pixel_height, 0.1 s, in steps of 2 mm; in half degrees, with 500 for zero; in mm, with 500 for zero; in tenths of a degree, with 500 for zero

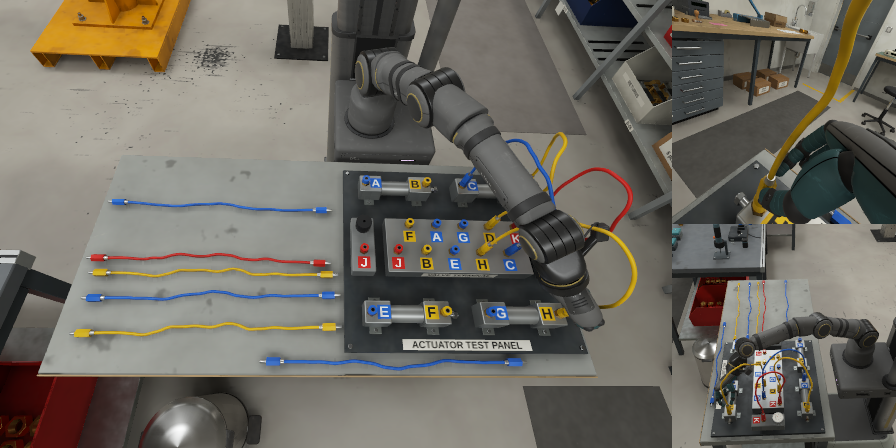R 462 553 113, 49 86 14, 28 0 -96, 8, tips 14 26 104, 14 55 105, 6 38 52. Base. Camera 1482, 5 89 44, 100 -5 0

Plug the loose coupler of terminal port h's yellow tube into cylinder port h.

R576308466500500501502t500498501i500500500m500499507 B500500500
